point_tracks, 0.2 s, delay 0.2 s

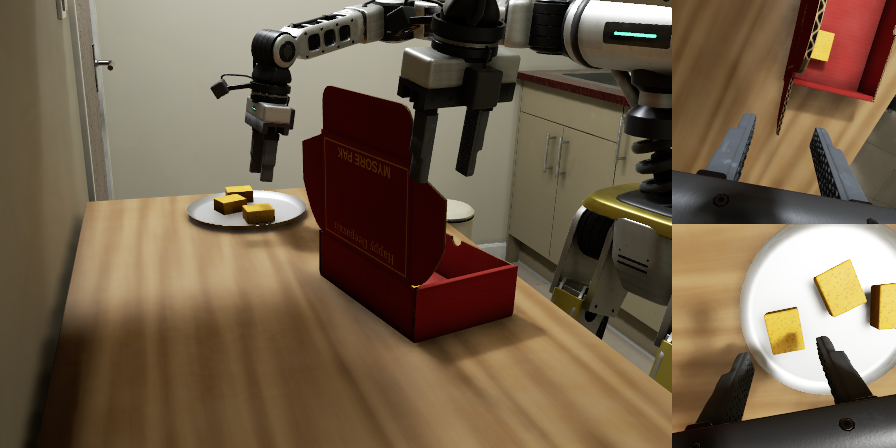R -131 -95 1235, -14 95 27, -37 -30 88, 57. L 112 -61 737, -9 88 46, 87 -15 47, 50. Base. Camera 405, 1 -95 -32
0: (267.7, 100.8, 1.203)
1: (266.5, 174.3, 1.201)
2: (254.2, 164.2, 1.269)
10: (462.5, 50.9, 0.682)
11: (468.4, 161.4, 0.753)
12: (415.1, 168.8, 0.720)
base: (0.000, 0.000, 0.000)

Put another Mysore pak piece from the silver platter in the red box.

0: (264.5, 136.7, 1.220)
1: (263.3, 209.3, 1.219)
2: (251.6, 197.4, 1.286)
10: (462.3, 51.0, 0.682)
11: (468.2, 161.5, 0.753)
12: (414.9, 168.9, 0.721)
